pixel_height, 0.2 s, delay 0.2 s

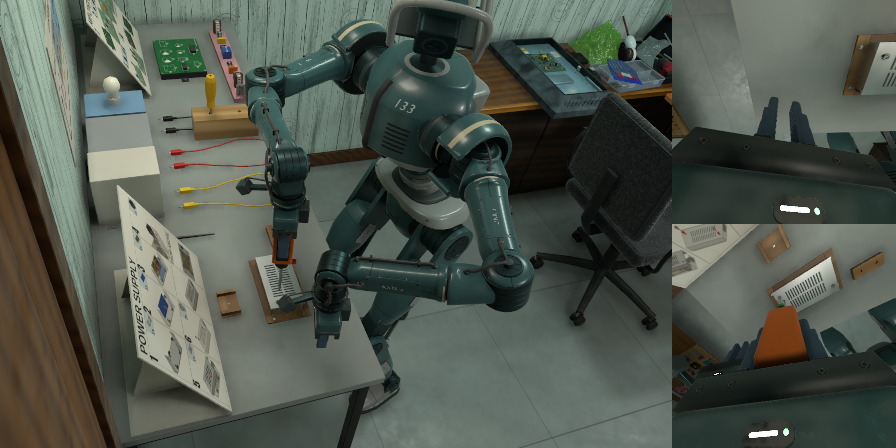R 2 909 841, 1 100 0, -3 0 100, 42. L 95 1031 702, -1 100 -1, -6 1 100, 18. Base. Camera 1129, 9 70 70, 99 -12 0

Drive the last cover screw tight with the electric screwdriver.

R282246221499501501486 L320336098500500500500 B500500500
